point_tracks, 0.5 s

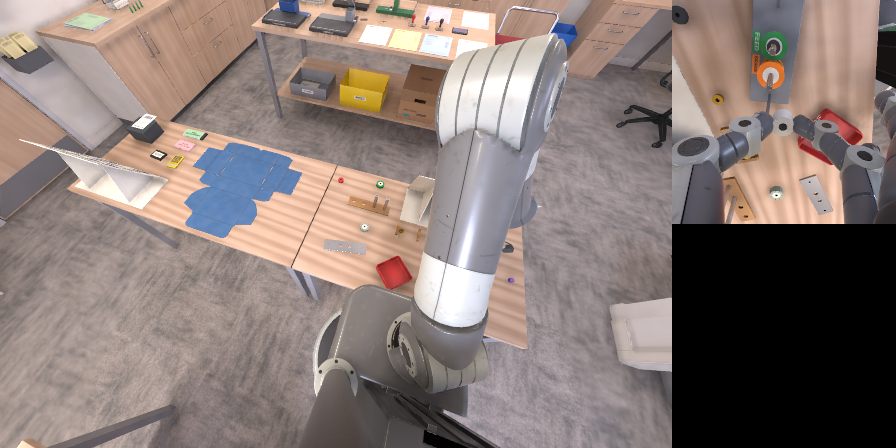R 409 97 786, -2 50 87, -56 71 -42, 16, tips 0 -22 176, 30 94 176, 0 18 178, -30 95 176. Base. Camera 1723, 0 -48 -88
0: (471.9, 235.4, 0.682)
1: (454.8, 247.1, 0.794)
2: (451.2, 255.1, 0.778)
3: (0.000, -0.022, 0.176)
4: (0.030, 0.094, 0.176)
5: (0.000, 0.018, 0.178)
6: (-0.030, 0.095, 0.176)
base: (0.000, 0.000, 0.000)

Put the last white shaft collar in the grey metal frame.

0: (478.8, 238.1, 0.695)
1: (460.7, 250.9, 0.803)
2: (458.2, 255.3, 0.795)
3: (0.000, -0.016, 0.173)
4: (0.030, 0.095, 0.176)
5: (0.000, 0.008, 0.174)
base: (0.000, 0.000, -0.001)
